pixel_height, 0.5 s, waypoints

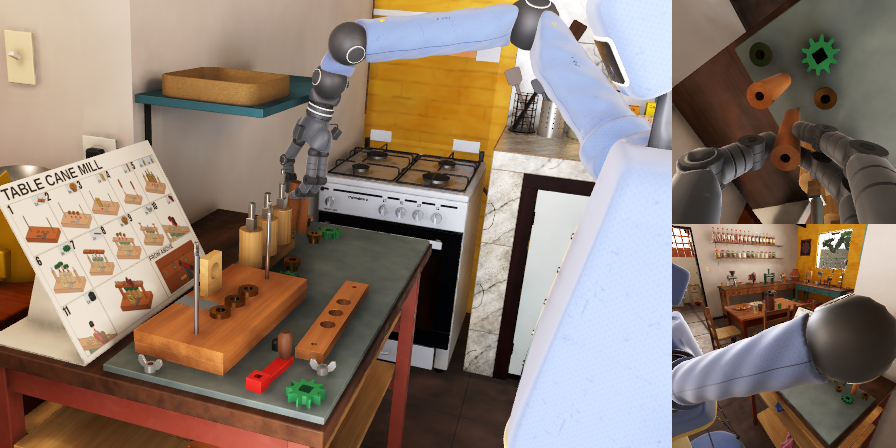R -67 436 1547, -25 97 4, 63 20 -75, 14, tips 0 -18 175, 15 18 177, -15 19 178. Base. Camera 573, 2 32 95, 100 -6 0

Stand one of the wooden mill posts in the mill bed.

R309176192504501490486t500521490i500481492m500480492 B500500500
